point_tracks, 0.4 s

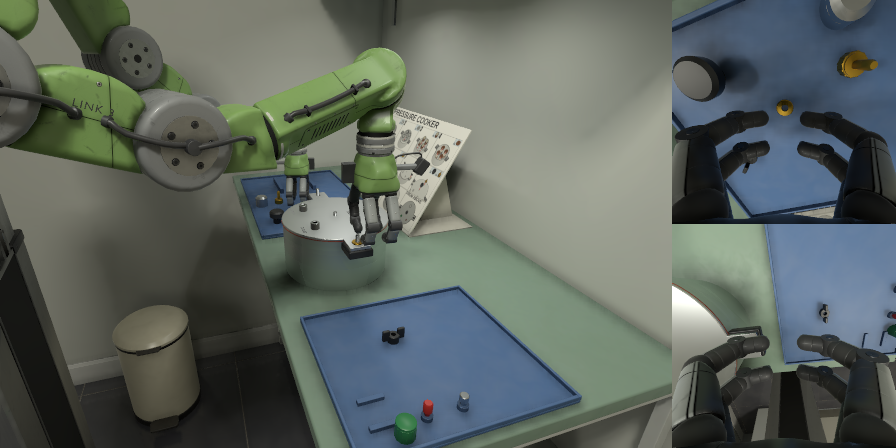R 61 24 703, 0 91 41, 22 40 -89, 27, tips 18 -22 131, 18 21 131, -18 21 131, -18 -21 130. L -108 -60 1198, 1 91 40, 2 -40 91, 30, tips 19 23 131, 18 -23 131, -18 -23 130, -18 23 130. Base. Camera 465, -1 -91 -41
0: (373.4, 169.0, 0.654)
1: (366.9, 231.1, 0.724)
2: (374.9, 242.9, 0.683)
3: (0.018, -0.022, 0.131)
4: (0.018, 0.021, 0.131)
5: (-0.018, 0.021, 0.131)
6: (-0.018, -0.021, 0.130)
10: (296.0, 162.2, 1.149)
11: (298.8, 199.4, 1.221)
12: (297.1, 205.6, 1.175)
13: (0.019, 0.023, 0.131)
14: (0.018, -0.023, 0.131)
15: (-0.018, -0.023, 0.130)
16: (-0.018, 0.023, 0.130)
base: (0.000, 0.000, 0.000)

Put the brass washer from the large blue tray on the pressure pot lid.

0: (374.7, 169.9, 0.650)
1: (367.5, 232.6, 0.719)
2: (378.0, 244.1, 0.679)
5: (-0.018, 0.020, 0.131)
10: (296.0, 162.3, 1.149)
11: (298.8, 199.4, 1.221)
12: (297.1, 205.6, 1.175)
13: (0.019, 0.023, 0.132)
16: (-0.018, 0.022, 0.130)
